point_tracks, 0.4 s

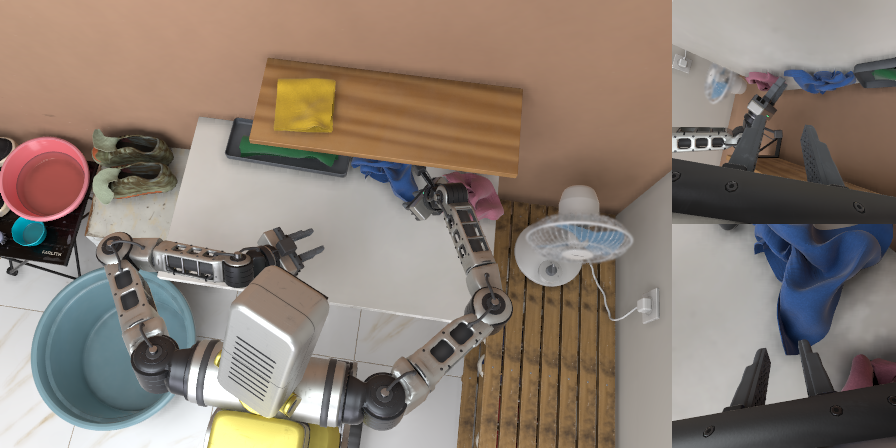R 203 -62 1589, -32 1 95, 67 -71 23, 31. L -54 41 1401, 74 -28 61, -53 -81 26, 39. Base. Camera 2320, -2 -33 -94
0: (432.7, 197.2, 1.476)
1: (405.1, 206.3, 1.583)
2: (417.4, 192.8, 1.595)
10: (271.0, 256.7, 1.327)
11: (305.7, 230.5, 1.409)
12: (318.6, 250.9, 1.393)
base: (0.000, 0.000, 0.000)

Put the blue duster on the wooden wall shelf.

0: (428.9, 197.5, 1.496)
1: (401.9, 206.5, 1.604)
2: (414.1, 193.1, 1.616)
